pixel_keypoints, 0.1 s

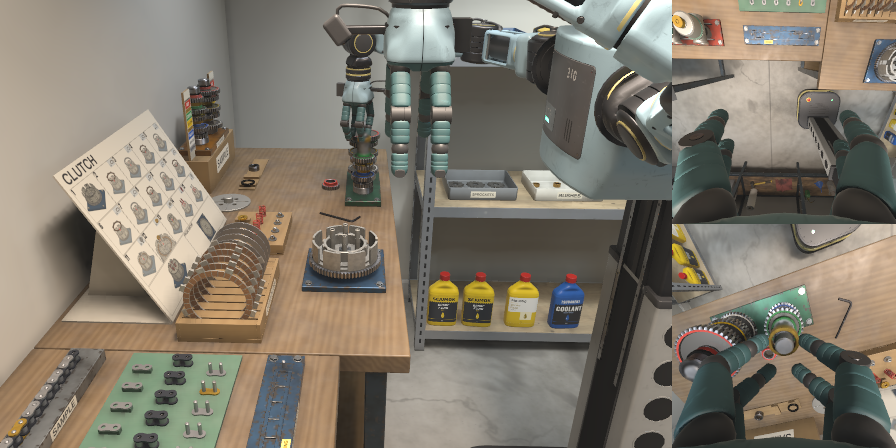R 53 -221 1419, 1 91 42, -34 39 -85, 29, tips 19 -23 131, 19 22 131, -19 16 129, -19 -17 129. L 80 -84 597, 1 91 42, 3 -42 91, 112, tips 19 66 131, 19 -66 131, -19 -66 131, -19 66 131. Base. Camera 561, 0 -91 -42

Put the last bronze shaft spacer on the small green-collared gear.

R521293500522363496518369505t500505499i498492498m500500500r500500500 L582196500
